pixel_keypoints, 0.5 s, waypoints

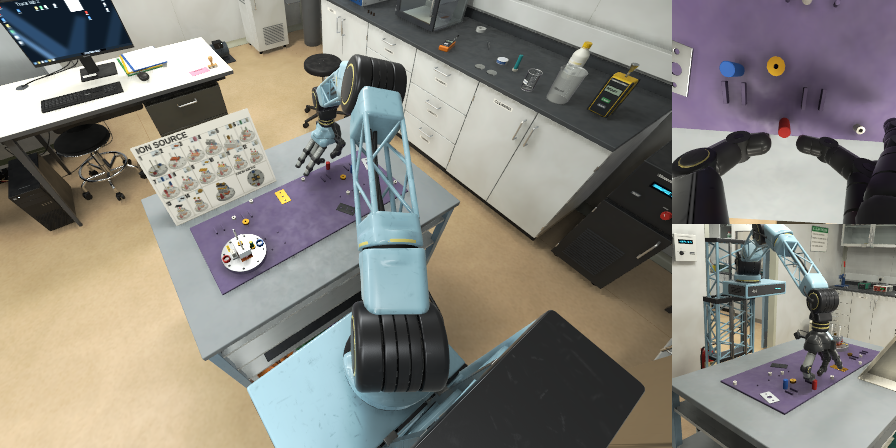R -35 -272 1282, 0 61 79, -81 47 -36, 29, tips 0 -28 157, 30 124 157, 0 25 160, -30 125 157. Base. Camera 913, 0 -61 -80

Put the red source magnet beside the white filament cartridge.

R490376519496406519485415516t500500501i500500500m500500500r500500501 B500500500
